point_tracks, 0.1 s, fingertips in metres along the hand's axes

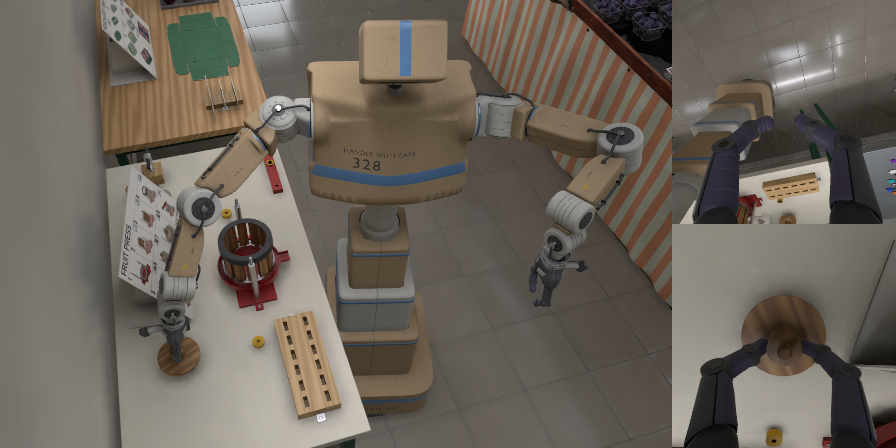R -445 351 1617, -15 66 74, -28 -74 61, 33, tips 0 -24 145, 0 25 146. L 500 178 1452, -1 64 77, 4 77 -64, 24, tips 0 20 146, 0 -20 147. Base. Camera 1537, 1 -64 -77
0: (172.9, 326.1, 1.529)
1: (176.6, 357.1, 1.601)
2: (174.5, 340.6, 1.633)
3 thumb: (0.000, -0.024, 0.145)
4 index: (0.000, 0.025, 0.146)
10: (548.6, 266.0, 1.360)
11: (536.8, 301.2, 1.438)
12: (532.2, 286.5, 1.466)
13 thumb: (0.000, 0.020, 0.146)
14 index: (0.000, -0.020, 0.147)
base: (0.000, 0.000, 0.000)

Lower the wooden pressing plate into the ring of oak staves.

0: (170.0, 319.5, 1.504)
1: (173.6, 348.9, 1.581)
2: (172.2, 337.0, 1.604)
3 thumb: (0.000, 0.004, 0.133)
4 index: (0.000, -0.017, 0.125)
10: (548.7, 266.0, 1.360)
11: (536.8, 301.3, 1.438)
12: (532.2, 286.4, 1.466)
